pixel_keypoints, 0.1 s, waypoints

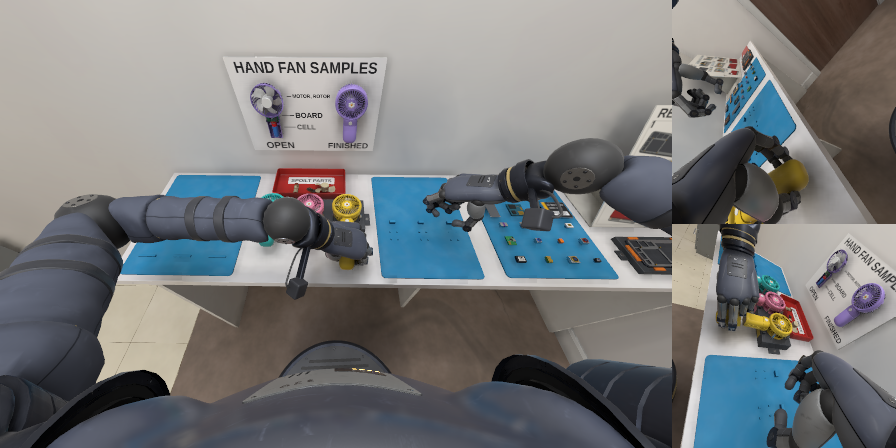R 237 -7 491, 0 57 82, -81 -49 34, 15, tips 17 25 106, 17 68 108, 7 43 74, -10 40 66, -21 39 59. L 27 80 530, 0 36 93, -100 -2 0, 31, tips 15 -23 124, 25 -69 126, 6 -70 125, -10 -42 56, -22 -42 51. Base. Head -2 55. Camera 522, 0 -57 -82

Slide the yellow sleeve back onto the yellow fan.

R633435501616501498598487503t500500501i500501500m500500500r500500499l500500499 L513523509504546507518545507t505460483i496522493m499520492r501501501l501501501 B501500499 E501500
